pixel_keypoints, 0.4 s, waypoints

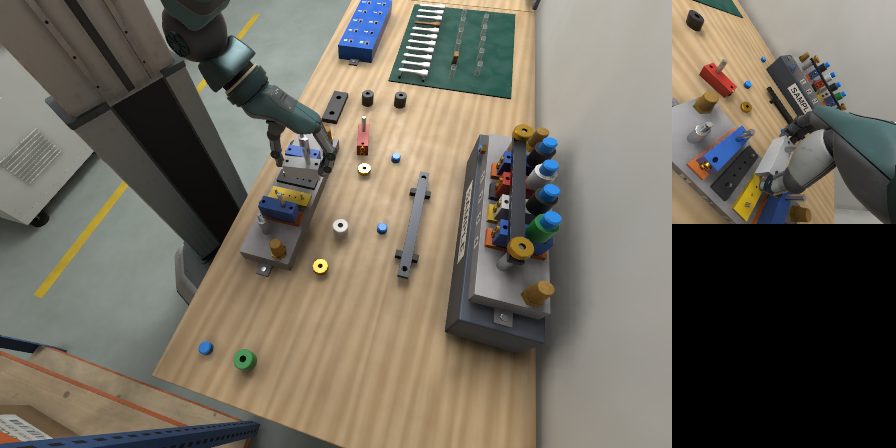R -59 -107 553, 2 66 75, 98 14 -15, 62, tips 15 8 125, 21 85 125, 4 85 125. Base. Camera 524, -5 -50 -86

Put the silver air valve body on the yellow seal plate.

R440340522432426519466437519t500513499i500492500m500495499 B500500500
